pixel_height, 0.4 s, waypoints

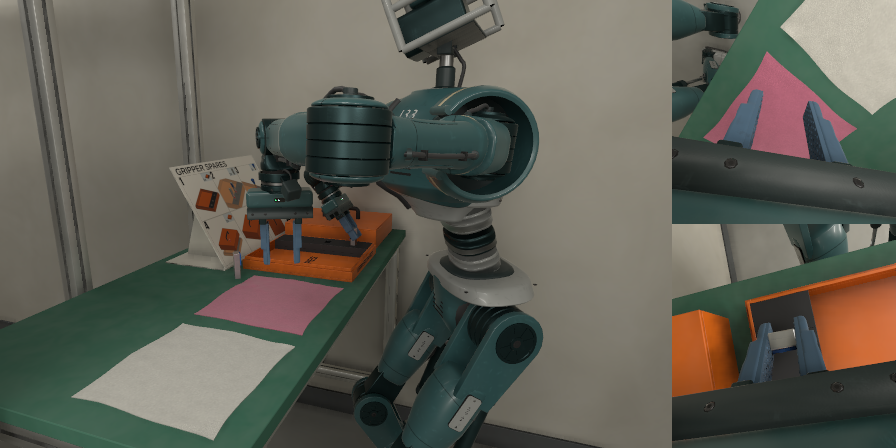R 57 325 1194, 54 82 -19, -33 0 -94, 21. L -96 239 727, 1 100 0, -99 1 -12, 42. Base. Camera 389, 0 24 97, 100 0 0

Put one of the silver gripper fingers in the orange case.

R354234062500500500516 L281255150 B500500500
